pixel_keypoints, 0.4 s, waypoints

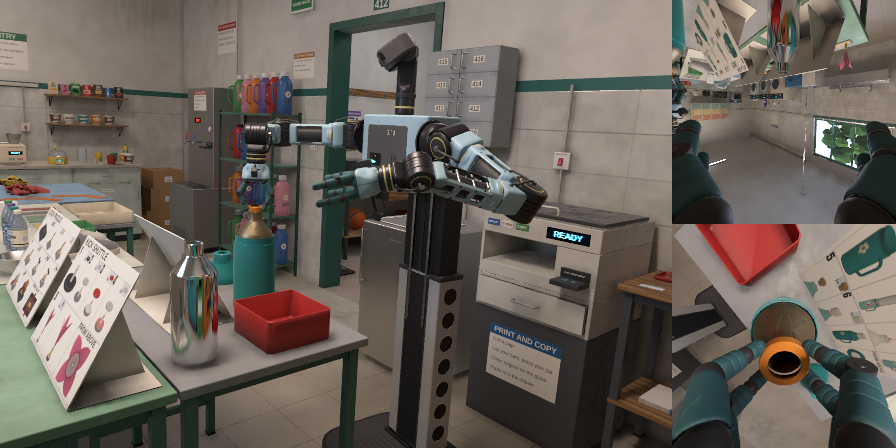R -249 -55 1623, -5 98 19, -99 -3 -10, 36, tips 19 -26 130, 19 26 131, -19 26 131, -19 -26 131. L -34 -74 1177, -97 17 16, -13 19 -97, 112, tips 18 86 119, 19 -87 118, -19 -87 119, -19 86 119. Base. Camera 590, 5 -98 -19

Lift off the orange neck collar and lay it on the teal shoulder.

R412402532418459530405458534t500510497i500484495m500483495r500515495 L536434500t500501499i500499499m500500500r500501500 B500500500
